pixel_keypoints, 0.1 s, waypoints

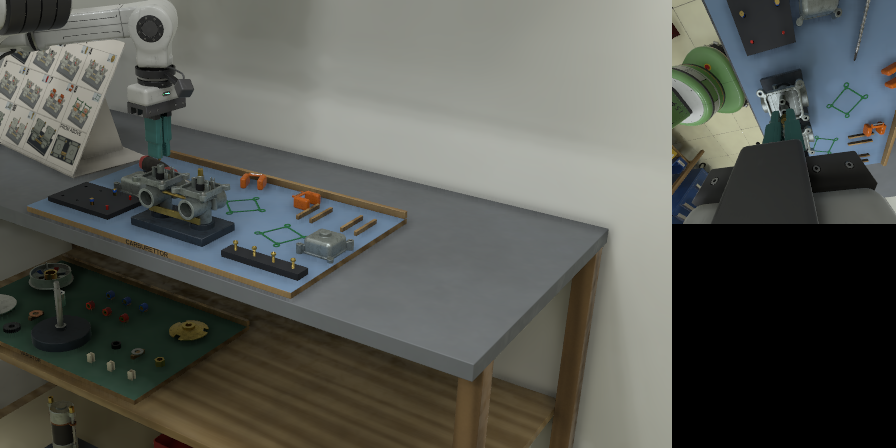R -317 -134 1696, -3 92 39, 59 -30 75, 8. Base. Camera 705, 2 -92 -39

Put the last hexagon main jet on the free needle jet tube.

R320292500320392502328388499 B500501500
